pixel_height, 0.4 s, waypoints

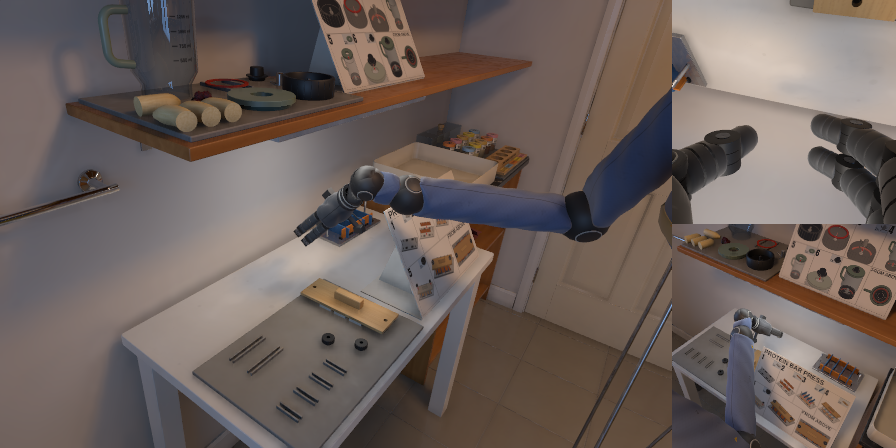R -25 553 1038, -44 73 52, -60 19 -78, 43, tips 0 -34 177, 15 32 178, -15 32 178. Base. Camera 732, 3 46 89, 100 -6 0

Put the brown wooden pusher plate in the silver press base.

R324262128468500475500t500500501i500499500m500500500 B500500500
